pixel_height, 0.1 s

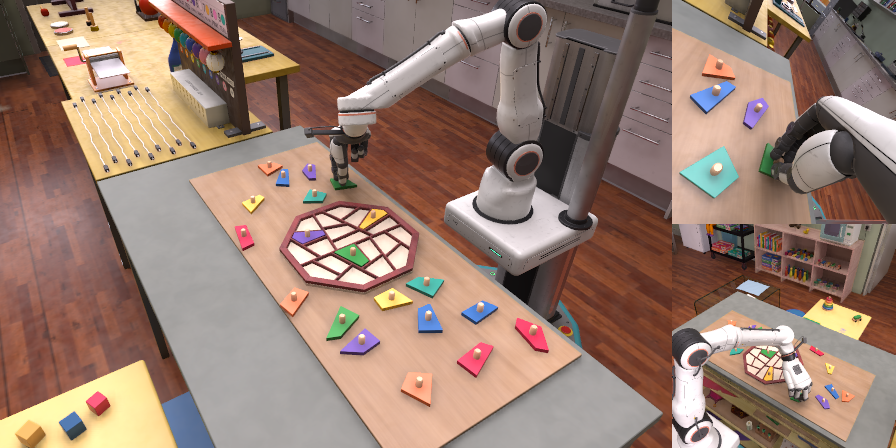R 5 756 1226, 1 100 0, -12 0 99, 3, tips 21 54 177, 34 77 179, 9 79 178, -14 58 88, -30 57 79. Base. Camera 797, -1 60 80, 100 1 0

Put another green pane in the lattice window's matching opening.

R341174043500500500497t501505499i500498500m500499500r500500500l500500500 B500500500
